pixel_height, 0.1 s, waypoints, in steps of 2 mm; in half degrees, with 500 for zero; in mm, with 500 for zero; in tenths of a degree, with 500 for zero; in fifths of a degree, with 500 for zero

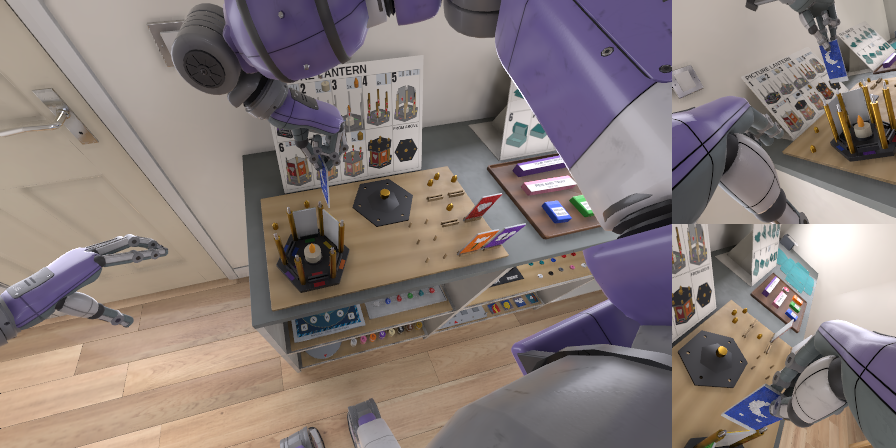R -22 321 359, 10 99 -6, 97 -8 23, 0, tips 15 38 124, 24 52 126, 7 54 125, -10 42 56. L -311 408 168, 38 88 27, -34 40 -85, 96, tips 15 12 123, 21 -106 124, 4 -106 125, -13 -107 122. Base. Head -21 55. Camera 1400, 0 82 58, 100 0 0

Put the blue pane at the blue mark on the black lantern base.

R270165551500551501501t502516493i497491496m499493497r500500500 L141284497500500500500 B500499500 E501499
